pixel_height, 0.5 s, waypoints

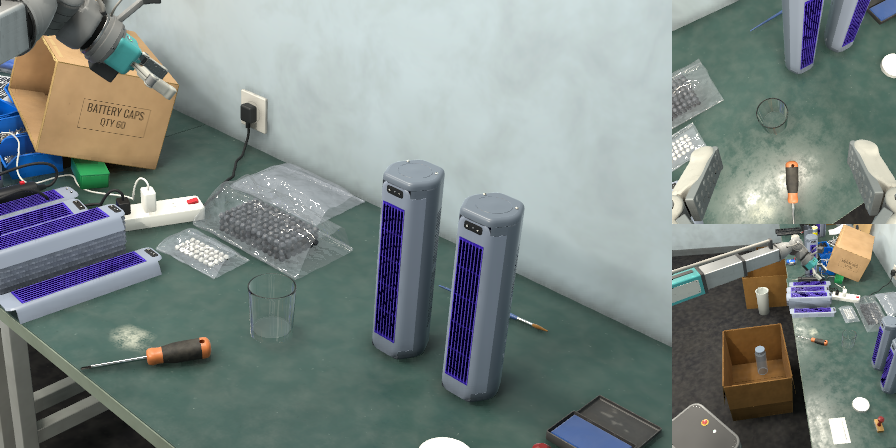R -212 527 1391, 74 64 21, 28 0 -96, 70. Camera 990, 2 47 88, 100 -4 0

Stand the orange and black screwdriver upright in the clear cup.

R171165338
